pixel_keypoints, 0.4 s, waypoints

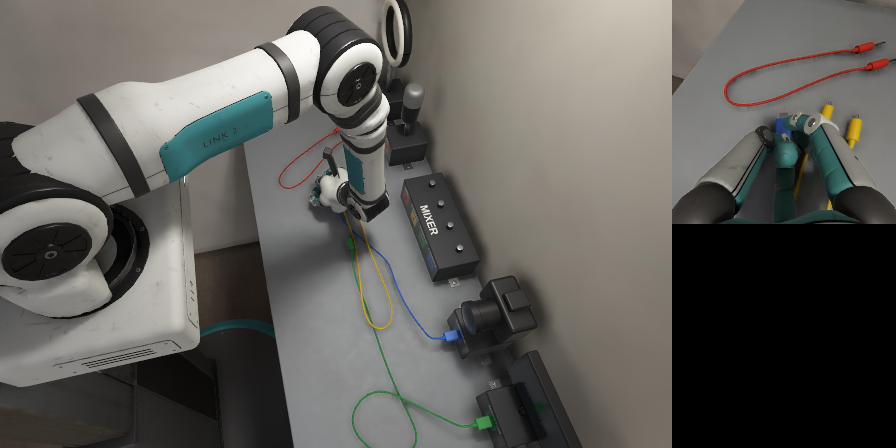R -32 -102 1118, -39 -22 89, 78 44 45, 23, tips 0 16 124, 12 -4 147, 11 17 147, 13 -17 91, -21 -7 147. Base. Camera 936, 0 -50 -87

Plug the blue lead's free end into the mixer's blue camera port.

R505450499483437503490444496t500502496i505498500m485478484r500500502l524509486 B500501500
